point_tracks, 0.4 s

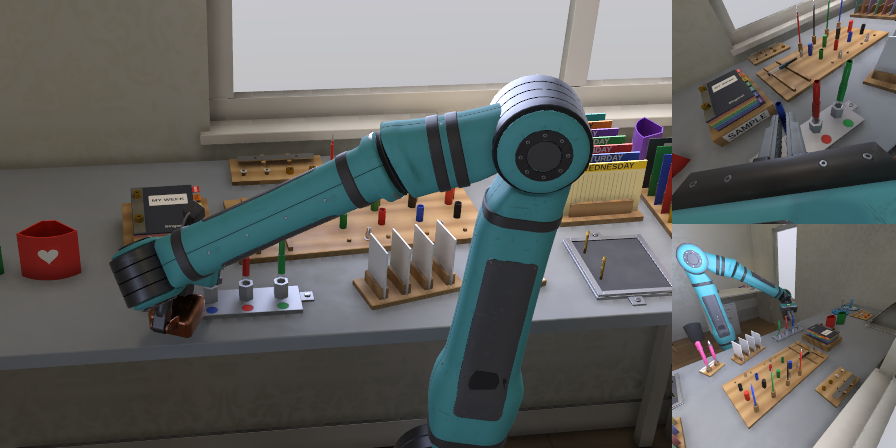R -199 49 1724, 25 -8 97, 96 18 -23, 8. Camera 1047, 3 -85 -52
0: (175.9, 264.0, 1.608)
1: (197.3, 253.5, 1.728)
2: (214.3, 256.8, 1.721)

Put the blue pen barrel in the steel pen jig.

0: (175.9, 264.2, 1.608)
1: (193.7, 252.4, 1.728)
2: (218.0, 257.2, 1.719)
